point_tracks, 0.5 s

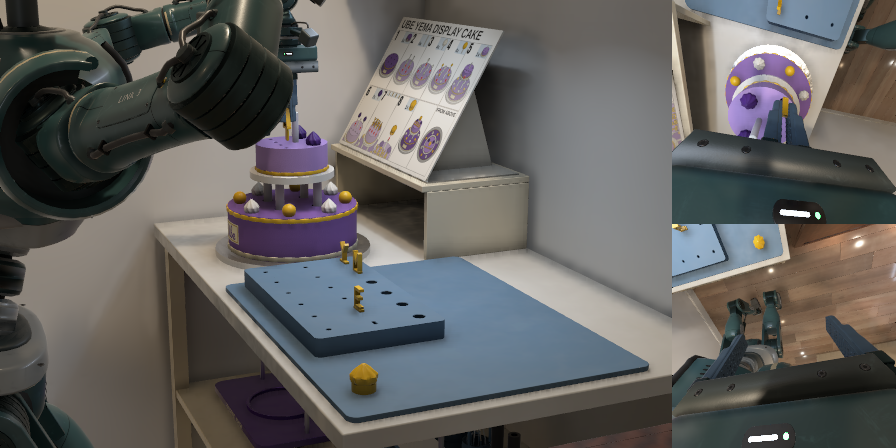R -101 -117 1161, 1 97 26, 36 24 -90, 110. L -87 -192 1873, 4 99 16, -93 9 -35, 7. Base. Camera 557, -1 -97 -26
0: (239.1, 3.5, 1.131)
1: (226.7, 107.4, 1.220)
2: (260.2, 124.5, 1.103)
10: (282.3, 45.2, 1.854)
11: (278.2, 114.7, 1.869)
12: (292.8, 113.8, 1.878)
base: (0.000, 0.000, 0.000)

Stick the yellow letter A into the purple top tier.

0: (239.6, 3.9, 1.131)
1: (227.1, 107.8, 1.220)
2: (260.6, 125.0, 1.102)
10: (281.4, 46.1, 1.862)
11: (279.0, 115.1, 1.878)
12: (289.8, 114.4, 1.885)
